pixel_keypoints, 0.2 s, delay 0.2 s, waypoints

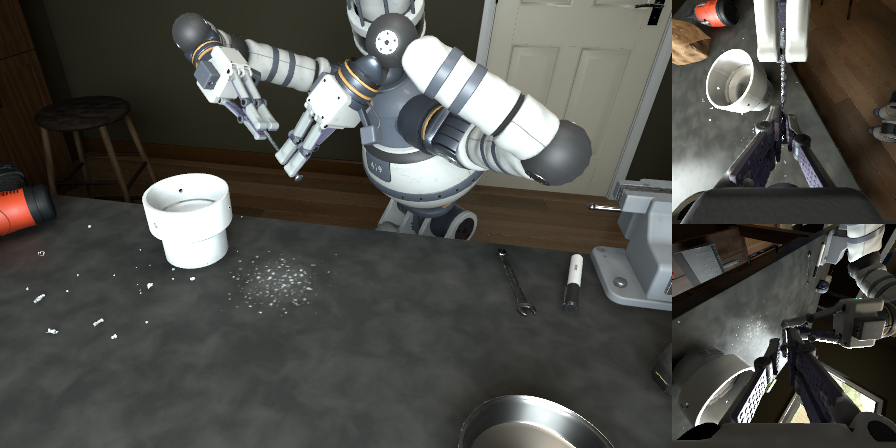R -124 -160 778, 57 77 -29, 55 -62 -56, 9. L -67 -101 747, -61 62 49, 56 -10 82, 5. Camera 460, 0 -84 -54

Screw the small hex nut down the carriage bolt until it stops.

R388277501427356503422349499 L503318501461403498453403503
